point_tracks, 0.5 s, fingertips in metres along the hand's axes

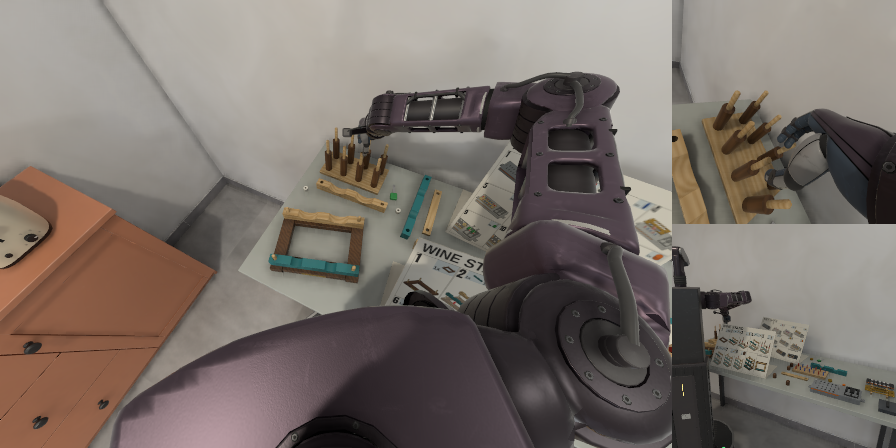R 81 -228 657, 0 45 89, -8 -89 45, 38, tips 12 14 104, 20 64 105, 6 65 105, -8 34 55, -18 33 50. Base. Camera 644, 0 -45 -89
0: (368.1, 108.0, 0.550)
1: (364.0, 152.6, 0.644)
2: (361.4, 138.1, 0.670)
3 thumb: (0.012, 0.014, 0.104)
4 index: (0.020, 0.064, 0.105)
5 middle: (0.006, 0.065, 0.105)
6 ring: (-0.008, 0.034, 0.055)
7 little: (-0.018, 0.033, 0.050)
base: (0.000, 0.000, 0.000)

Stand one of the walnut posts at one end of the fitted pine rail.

0: (364.6, 123.8, 0.588)
1: (361.4, 163.5, 0.682)
2: (359.2, 150.1, 0.707)
3 thumb: (0.012, 0.017, 0.104)
4 index: (0.020, 0.063, 0.105)
5 middle: (0.006, 0.064, 0.105)
